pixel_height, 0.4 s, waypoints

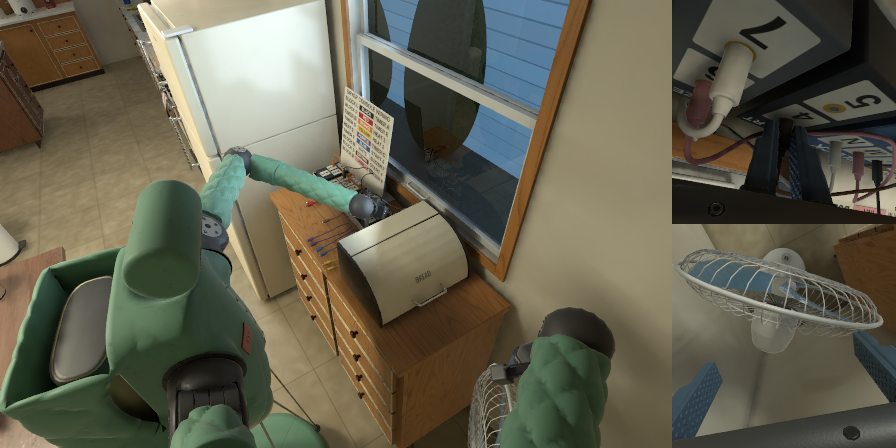R 273 714 282, 0 100 0, -29 0 96, 110. L 82 1072 1203, 38 69 61, -86 1 52, 11. Base. Camera 1142, -6 68 73, 100 9 0

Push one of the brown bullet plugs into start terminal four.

R534405429 L380211070500500500513 B500500500
